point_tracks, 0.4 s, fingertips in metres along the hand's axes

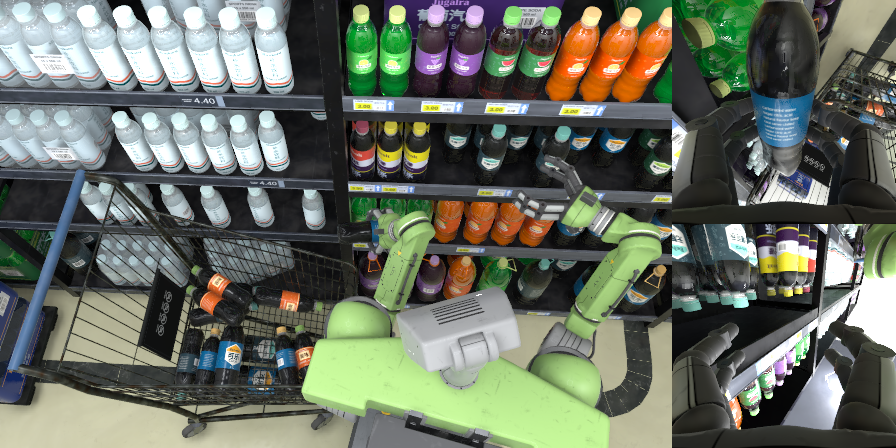R 450 -96 1319, -77 -54 34, -64 69 -34, 101, tips 19 -59 147, 18 59 147, -18 59 147, -18 -58 147. L 113 21 1631, -30 3 95, 6 100 -1, 56, tips 18 34 146, 18 -38 146, -18 -37 146, -18 34 146. Base. Camera 2432, -5 -46 -88
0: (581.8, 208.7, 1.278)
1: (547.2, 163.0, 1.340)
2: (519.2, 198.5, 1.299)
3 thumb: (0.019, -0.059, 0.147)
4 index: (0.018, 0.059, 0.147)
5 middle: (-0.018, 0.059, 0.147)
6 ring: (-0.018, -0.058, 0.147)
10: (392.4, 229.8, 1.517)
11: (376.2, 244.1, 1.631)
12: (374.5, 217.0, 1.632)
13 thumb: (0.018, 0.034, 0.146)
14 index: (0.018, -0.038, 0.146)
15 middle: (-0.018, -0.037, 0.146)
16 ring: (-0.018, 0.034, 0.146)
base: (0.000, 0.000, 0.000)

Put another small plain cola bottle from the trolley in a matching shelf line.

0: (581.9, 208.7, 1.278)
1: (547.3, 163.0, 1.340)
2: (519.3, 198.6, 1.298)
3 thumb: (0.019, -0.058, 0.147)
4 index: (0.018, 0.058, 0.147)
6 ring: (-0.018, -0.059, 0.147)
10: (417.1, 233.3, 1.499)
11: (419.1, 243.9, 1.617)
12: (415.5, 222.1, 1.619)
13 thumb: (0.018, 0.000, 0.133)
14 index: (0.018, 0.014, 0.124)
15 middle: (-0.018, 0.013, 0.124)
16 ring: (-0.018, -0.016, 0.122)
